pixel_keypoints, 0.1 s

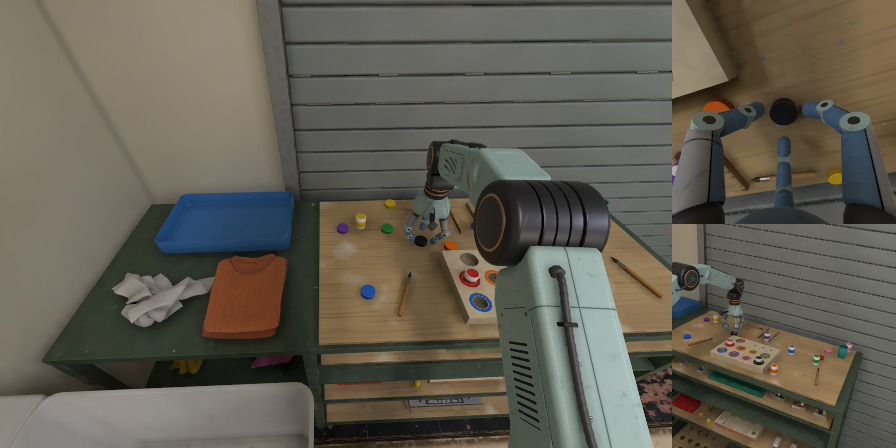R 254 30 805, 0 73 69, -72 -48 51, 50, tips 0 -33 146, 28 16 147, -29 16 147. Base. Camera 622, 0 -73 -69

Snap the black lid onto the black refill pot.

R594473515593527517576512510t500504500i495498500m504497500 B500500500
